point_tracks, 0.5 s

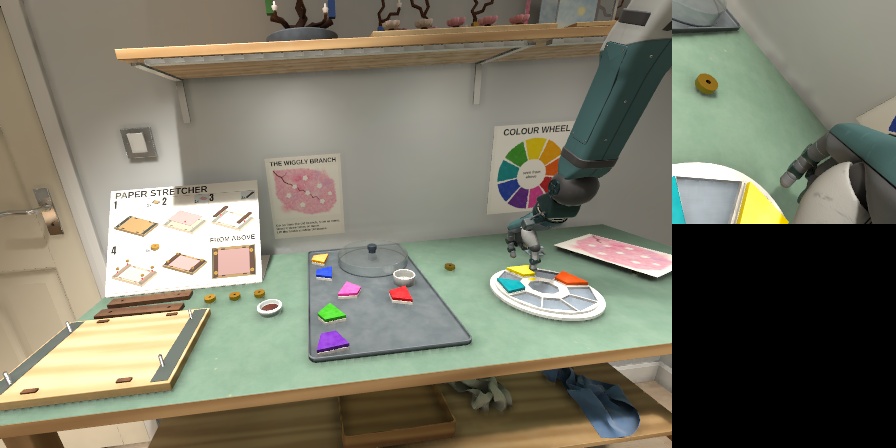R 467 87 762, 17 93 32, -10 -31 94, 38, tips 15 9 124, 15 81 125, 6 43 74. Base. Camera 406, -6 -95 -31
0: (522.7, 212.8, 0.723)
1: (529.3, 262.9, 0.734)
2: (513.5, 253.2, 0.789)
3: (0.015, 0.009, 0.124)
4: (0.015, 0.081, 0.125)
5: (0.006, 0.043, 0.074)
base: (0.000, 0.000, 0.000)

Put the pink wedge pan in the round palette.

0: (479.7, 208.4, 0.683)
1: (486.6, 255.8, 0.722)
2: (469.0, 245.0, 0.767)
3: (0.015, 0.012, 0.124)
